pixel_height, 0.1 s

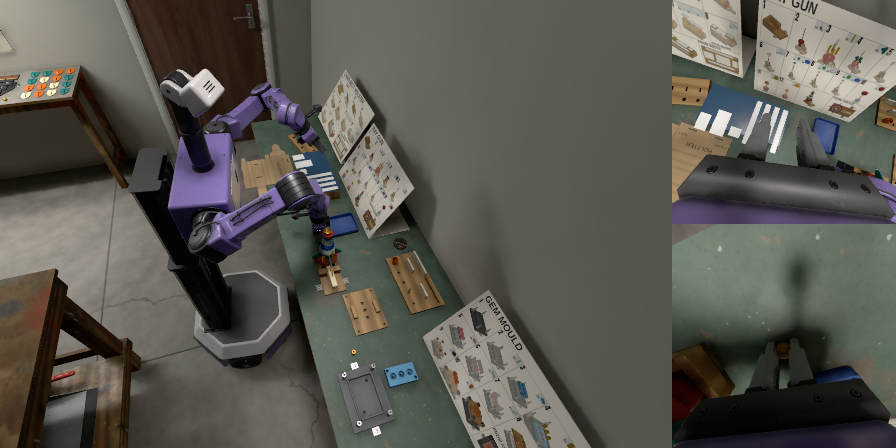R -29 1159 864, 0 100 0, -15 0 99, 18. L -27 867 1094, 51 82 26, 45 0 -89, 37. Base. Camera 1171, 3 78 63, 100 -4 0

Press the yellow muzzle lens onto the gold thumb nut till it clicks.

R317235023500500500482 B500500500
